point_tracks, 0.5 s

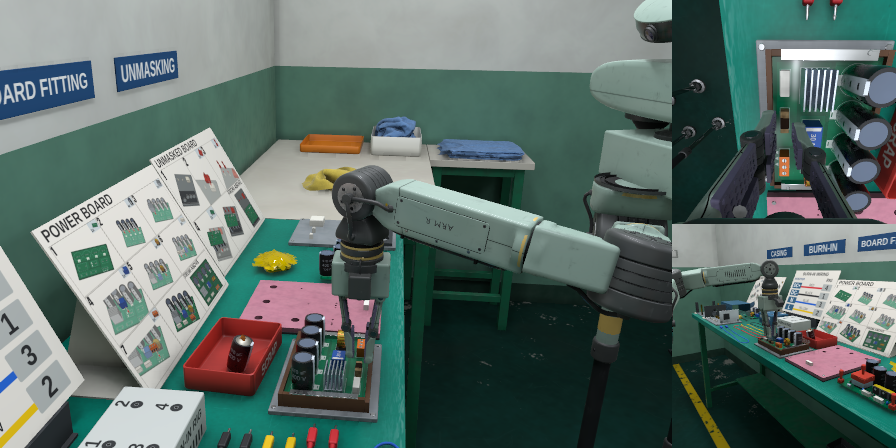R 37 188 921, -1 95 32, -99 -4 9, 16. Base. Camera 543, 1 -95 -32
0: (360.4, 273.0, 0.883)
1: (370.2, 345.1, 0.920)
2: (347.1, 343.7, 0.923)
base: (0.000, 0.000, 0.000)

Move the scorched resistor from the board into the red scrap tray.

0: (359.7, 289.5, 0.893)
1: (369.5, 360.2, 0.929)
2: (346.6, 358.8, 0.933)
